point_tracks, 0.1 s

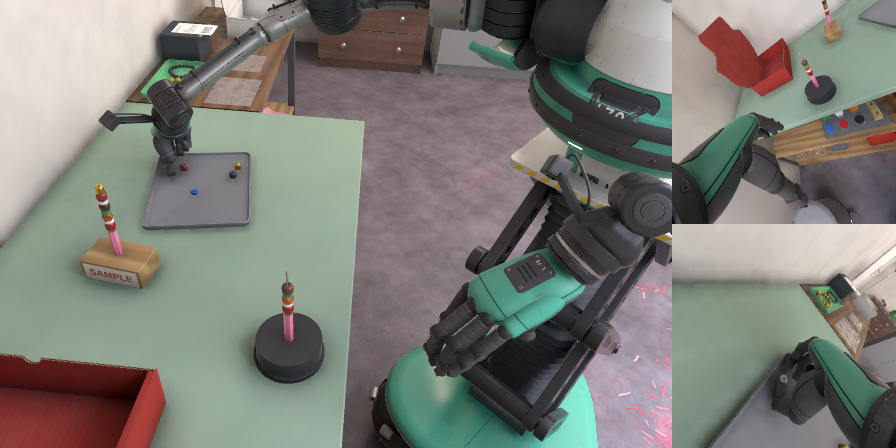R -343 -113 1077, -5 77 63, -38 -60 71, 8, tips 18 30 107, 18 63 108, 7 44 74, -10 40 66, -22 39 59. L 165 131 591, -6 77 64, 97 -10 21, 96, tips 15 12 123, 21 -106 124, 4 -106 125, -13 -107 122, -28 -104 102. Camera 617, 5 -77 -64
0: (158.9, 115.7, 1.001)
1: (169.6, 171.9, 1.067)
2: (167.5, 164.8, 1.087)
3: (0.018, 0.030, 0.107)
4: (0.018, 0.063, 0.108)
5: (0.007, 0.044, 0.074)
6: (-0.010, 0.040, 0.066)
7: (-0.022, 0.039, 0.059)
10: (509.8, 262.7, 0.515)
11: (526.9, 331.4, 0.604)
12: (433.2, 346.8, 0.579)
13: (0.015, 0.012, 0.123)
14: (0.021, -0.106, 0.124)
15: (0.004, -0.106, 0.125)
16: (-0.013, -0.107, 0.122)
17: (-0.028, -0.104, 0.102)

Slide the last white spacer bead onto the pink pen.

0: (159.0, 116.2, 1.002)
1: (169.5, 171.8, 1.069)
2: (167.8, 165.9, 1.086)
3: (0.018, 0.035, 0.107)
4: (0.019, 0.058, 0.109)
5: (0.006, 0.044, 0.074)
7: (-0.021, 0.039, 0.059)
10: (509.4, 262.7, 0.515)
11: (526.6, 331.3, 0.604)
12: (433.0, 346.8, 0.579)
